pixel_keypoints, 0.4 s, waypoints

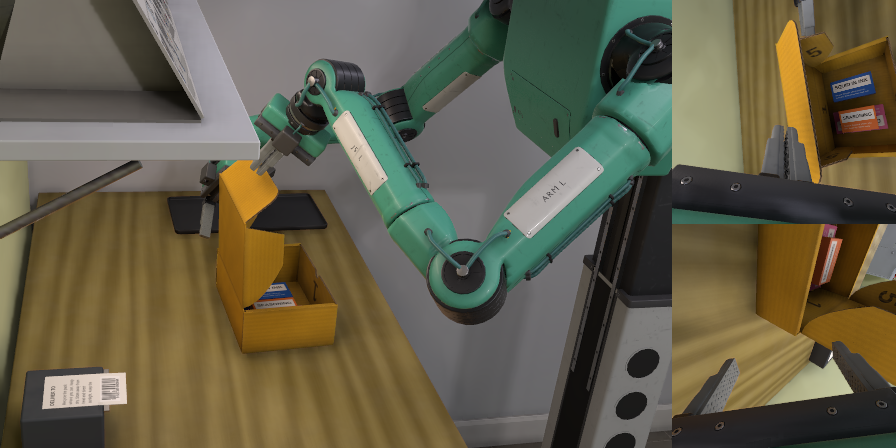R -232 -7 1741, -6 86 -50, 54 -40 -74, 102. L -125 -97 1465, -59 55 59, 77 59 22, 2. Base. Camera 862, 9 -90 -42

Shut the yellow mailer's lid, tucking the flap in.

R389418499368511499396474499 L461336520427410519415395518 B500500500
